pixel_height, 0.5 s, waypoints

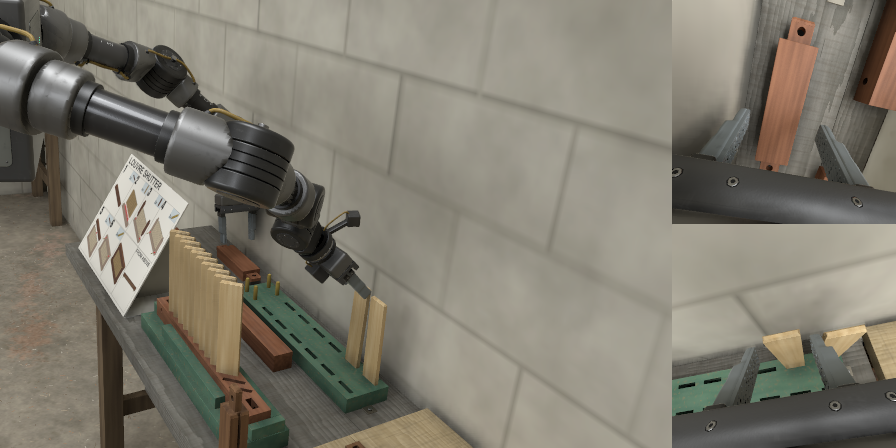R 93 572 1183, 59 71 38, 55 0 -84, 56. L -199 703 1684, 9 98 -15, -84 -1 -54, 72. Base. Camera 790, 4 35 93, 100 -10 0

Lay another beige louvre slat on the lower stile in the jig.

R361290199499501503474 L237236087 B500500500
